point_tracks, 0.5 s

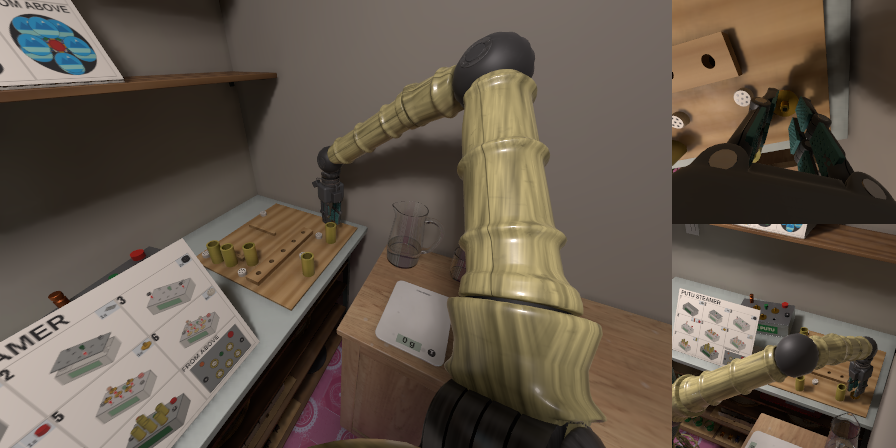R -18 -20 930, 0 83 56, 85 -29 43, 26. Base. Camera 572, 0 -83 -56
0: (329.7, 189.3, 0.863)
1: (324.9, 219.6, 0.920)
2: (335.3, 216.1, 0.940)
base: (0.000, 0.000, 0.000)

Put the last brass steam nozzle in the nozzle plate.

0: (329.8, 194.1, 0.873)
1: (325.0, 223.7, 0.930)
2: (335.3, 220.2, 0.950)
